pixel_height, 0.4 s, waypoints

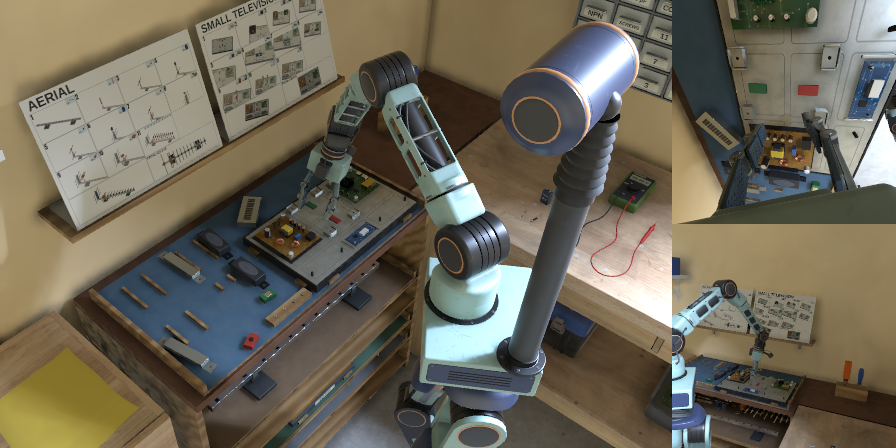R -40 1207 1381, -25 97 -5, 88 20 -43, 64. Base. Camera 1299, 1 68 74, 100 -1 0

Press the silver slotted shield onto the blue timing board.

R275198093547482478500 B500500500
